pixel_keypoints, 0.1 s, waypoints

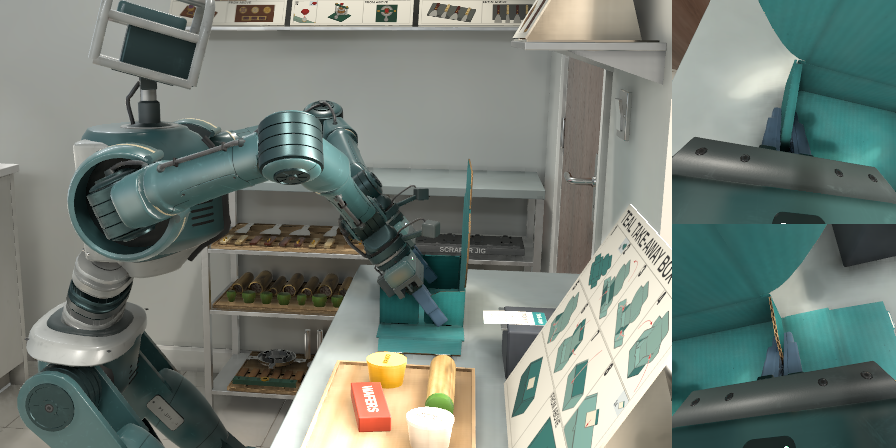R 172 155 1460, 61 79 10, -10 20 -97, 3. L 181 97 1679, 63 78 9, -12 20 -97, 10. Base. Camera 476, 0 -98 -21

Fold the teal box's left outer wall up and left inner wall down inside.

R558559500601640498601645502 L555516503591592506591588500 B500500500
